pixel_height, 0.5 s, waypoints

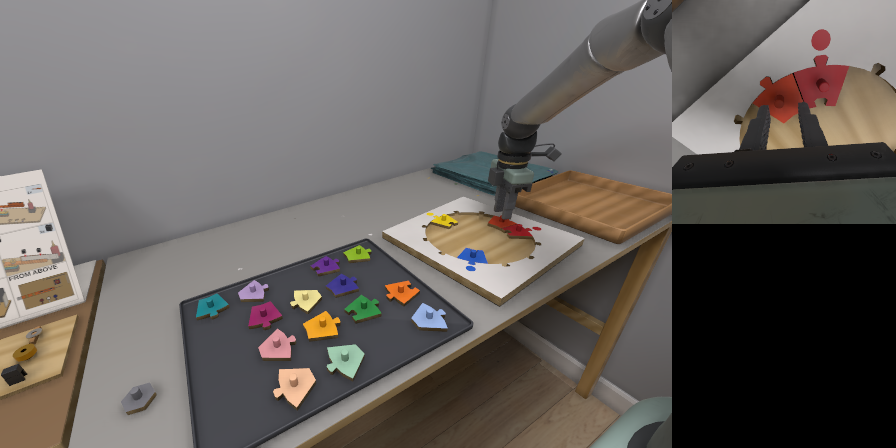R 400 382 728, 0 100 1, 3 1 -100, 32. Base. Camera 437, -3 47 88, 100 7 0

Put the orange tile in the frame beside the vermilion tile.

R480214081 B500500500
